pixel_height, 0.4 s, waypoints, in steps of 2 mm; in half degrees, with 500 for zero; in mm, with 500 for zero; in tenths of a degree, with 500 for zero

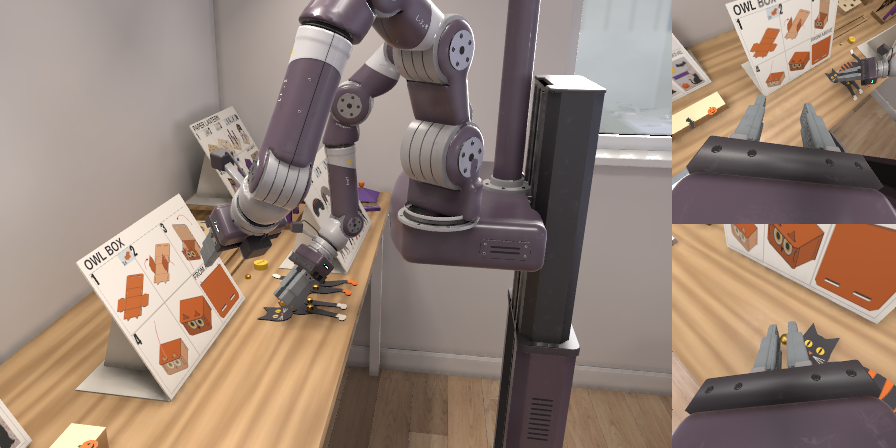R -117 607 1233, -64 63 -44, -57 0 82, 14. L -164 345 854, -43 67 61, 81 -1 58, 50. Base. Camera 1478, 0 33 94, 100 0 0

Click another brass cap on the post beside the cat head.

R291292423500510500486 L226249567500500500500 B500500500
